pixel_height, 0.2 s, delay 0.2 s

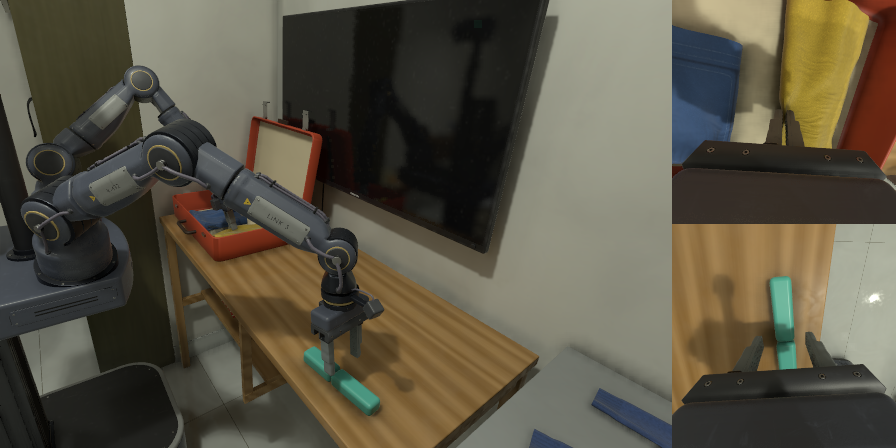R 43 514 555, 10 99 -10, -71 0 -70, 61. L -336 538 1207, 25 97 -5, 65 -21 -73, 5. Base. Camera 581, 2 39 92, 100 -6 0

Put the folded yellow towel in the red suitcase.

R342358067 L230224044500500500499 B500500500
